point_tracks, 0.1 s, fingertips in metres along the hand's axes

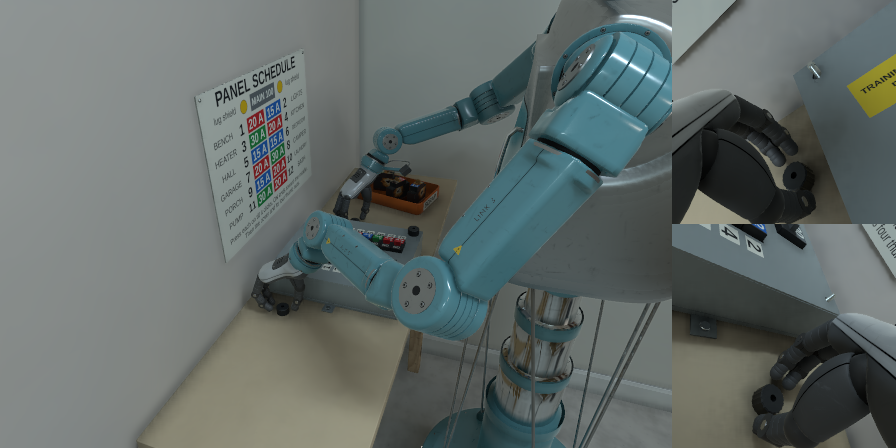R 50 -16 1230, 0 85 53, -87 27 -42, 35, tips 15 22 125, 24 72 125, 7 72 125. L -110 164 937, 2 84 54, 99 7 -15, 36, tips 15 -21 124, 24 -72 125, 6 -72 126. Base. Camera 631, -3 -86 -51
0: (354.4, 176.8, 1.166)
1: (362.2, 214.2, 1.242)
2: (344.8, 219.6, 1.219)
3 thumb: (0.015, 0.022, 0.125)
4 index: (0.024, 0.072, 0.125)
5 middle: (0.007, 0.072, 0.125)
10: (275.9, 255.8, 0.872)
11: (294.5, 304.1, 0.933)
12: (268.2, 301.5, 0.941)
13 thumb: (0.015, -0.021, 0.124)
14 index: (0.024, -0.072, 0.125)
15 middle: (0.006, -0.072, 0.126)
base: (0.000, 0.000, 0.000)

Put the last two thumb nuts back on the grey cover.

0: (354.6, 178.6, 1.168)
1: (362.4, 215.8, 1.244)
2: (345.0, 221.2, 1.221)
5 middle: (0.007, 0.073, 0.125)
10: (276.1, 258.0, 0.874)
11: (294.6, 306.0, 0.935)
12: (268.4, 303.3, 0.943)
13 thumb: (0.016, -0.022, 0.124)
